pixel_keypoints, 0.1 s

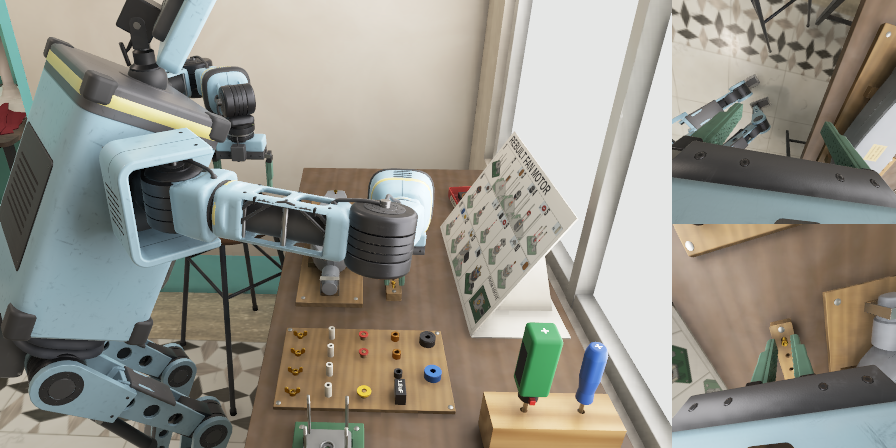R 123 115 1185, 0 88 48, -100 -2 3, 20. L -221 -98 1369, 1 87 50, 100 2 -5, 110. Base. Camera 716, 0 -87 -49

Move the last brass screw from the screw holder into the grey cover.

R560508501566582501547581501 L404369500436439500381438500 B500500500
